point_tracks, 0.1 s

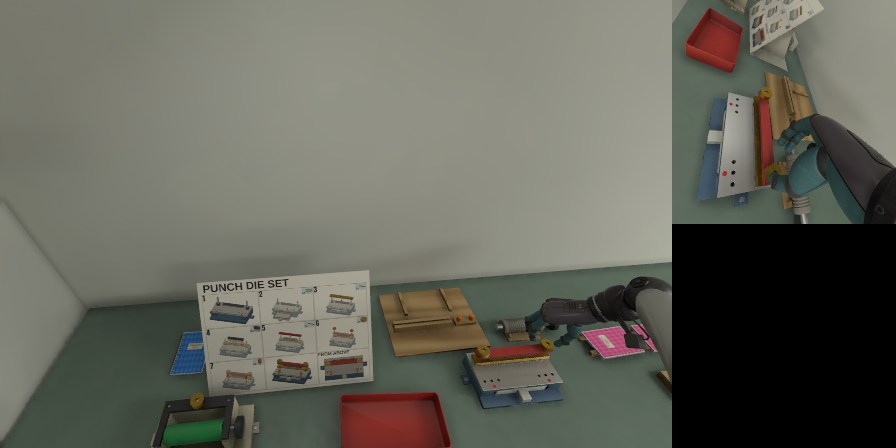R 525 286 799, -1 79 61, -91 -26 33, 39, tips 14 20 125, 24 74 125, 6 73 125, -10 40 66, -22 39 60. Base. Camera 845, 0 -79 -61
0: (566.6, 307.4, 0.726)
1: (558.4, 342.1, 0.789)
2: (532.0, 333.1, 0.809)
3: (0.014, 0.020, 0.125)
4: (0.024, 0.074, 0.125)
5: (0.006, 0.073, 0.125)
6: (-0.010, 0.040, 0.066)
7: (-0.022, 0.039, 0.060)
base: (0.000, 0.000, 0.000)

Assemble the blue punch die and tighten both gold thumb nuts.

0: (570.1, 309.6, 0.734)
1: (562.2, 343.7, 0.798)
2: (535.7, 335.0, 0.818)
3: (0.015, 0.020, 0.125)
7: (-0.021, 0.039, 0.060)
